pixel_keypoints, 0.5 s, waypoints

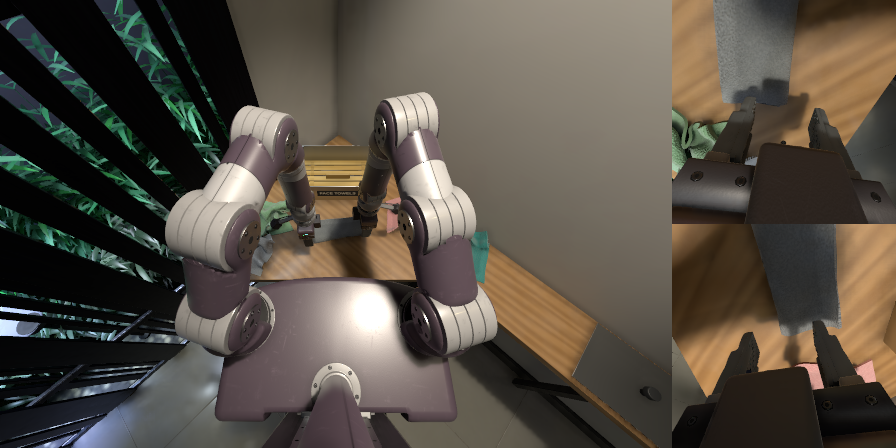R 99 5 877, 0 44 90, -10 -89 44, 58. L -94 37 861, 0 45 89, 10 89 -45, 58. Base. Head 0 63. Camera 1663, 0 -45 -89

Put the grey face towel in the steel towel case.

R530478508528516509525490504 L468492508 B500500500
